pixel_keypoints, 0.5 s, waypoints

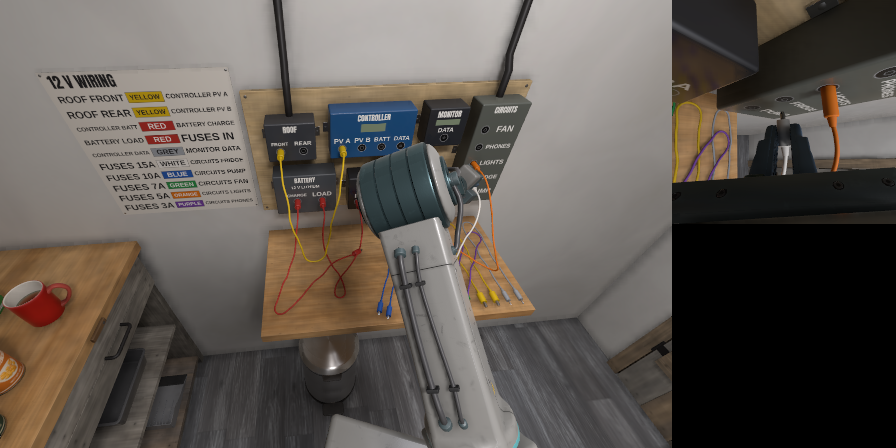R 371 -103 837, 67 -11 74, 50 -67 -55, 13. Base. Head 15 43. Camera 1577, 0 -73 -68

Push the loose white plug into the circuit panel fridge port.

R616444500631447496635439504 B500500500
